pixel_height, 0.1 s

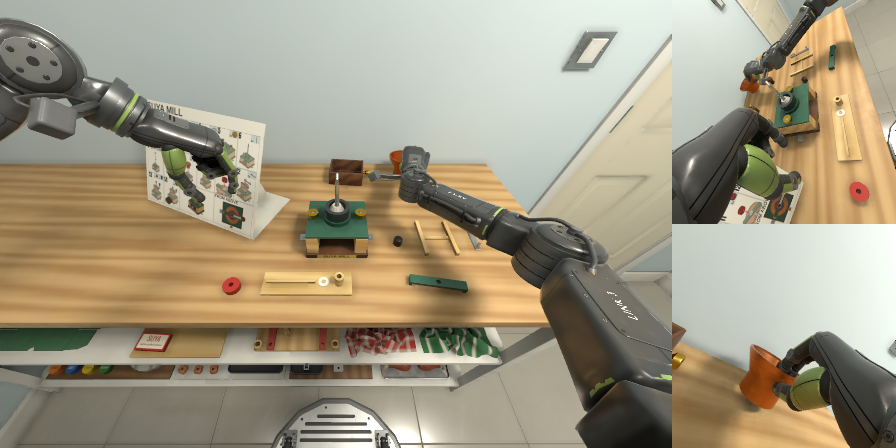R 228 420 669, 17 73 66, 19 -68 71, 0, tips 15 40 124, 23 53 125, 6 54 125, -9 41 57, -22 41 52. L -210 254 326, 0 100 0, -90 0 -43, 22, tips 15 -21 125, 15 -73 126, 7 -43 74, -10 -40 66, -21 -39 59. Base. Head 0 46. Camera 498, 0 72 70, 100 0 0

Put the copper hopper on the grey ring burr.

R407155120501491500500t502519492i498490496m499492496r499501499l500501499 L214190244t500500500i500499500m500500500r500500500l501500499 B500500500 E500500
